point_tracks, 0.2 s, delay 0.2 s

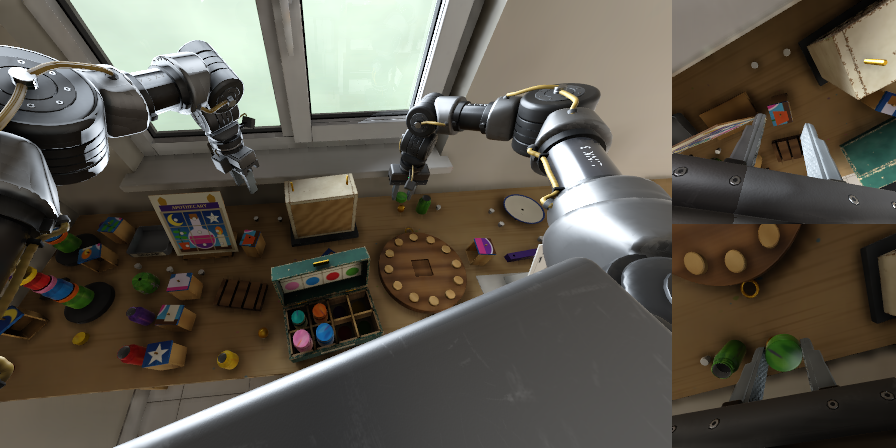R 218 -94 810, 0 58 82, -100 1 0, 38. L -241 -106 649, 0 58 81, 82 46 -33, 42. Base. Head -20 54. Camera 728, 0 -58 -81
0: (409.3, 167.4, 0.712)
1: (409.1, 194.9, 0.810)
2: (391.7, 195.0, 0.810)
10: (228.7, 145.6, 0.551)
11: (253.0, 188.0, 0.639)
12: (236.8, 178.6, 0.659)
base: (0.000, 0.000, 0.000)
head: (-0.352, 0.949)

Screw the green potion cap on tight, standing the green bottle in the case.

0: (422.5, 161.2, 0.703)
1: (414.5, 191.3, 0.797)
2: (409.4, 188.2, 0.805)
10: (228.6, 145.7, 0.551)
11: (252.9, 188.1, 0.639)
12: (236.8, 178.7, 0.659)
head: (-0.350, 0.949)
